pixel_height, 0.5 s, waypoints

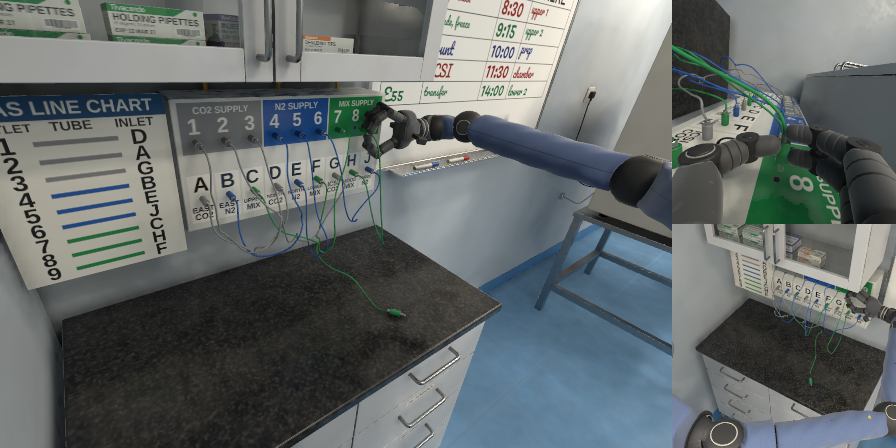R 94 214 932, -86 -1 -51, 7 -99 -10, 5, tips 0 -15 157, 15 11 161, -15 14 161. Base. Camera 644, 3 47 88, 100 -7 0

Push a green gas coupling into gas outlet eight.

R365132429500500500495t500512494i500488494m500488494 B500500500
